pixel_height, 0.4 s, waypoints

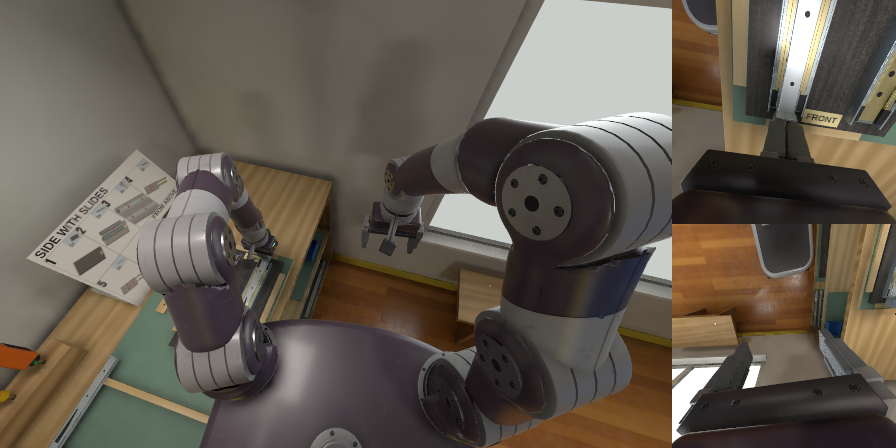R 119 556 315, 0 100 0, -99 0 15, 94. L -235 829 420, 0 100 2, -96 -1 28, 7. Base. Camera 888, 0 83 55, 100 0 0

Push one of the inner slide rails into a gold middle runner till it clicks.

R386243332500500500500 L265248087499500500502
